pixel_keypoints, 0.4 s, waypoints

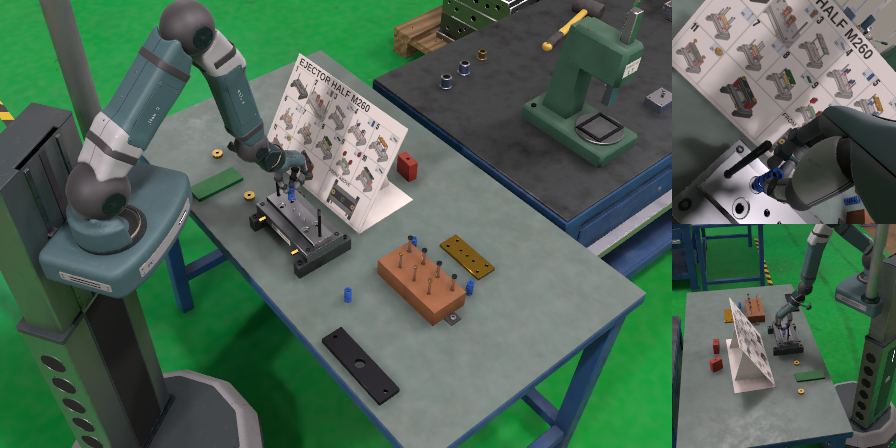R -112 -94 1855, 0 69 72, 73 -50 47, 10, tips 15 33 124, 24 57 125, 7 60 125. Base. Camera 1411, -1 -69 -72

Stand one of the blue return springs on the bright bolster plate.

R451391502451448504457442502t501507498i499497499m500495498 B500500500
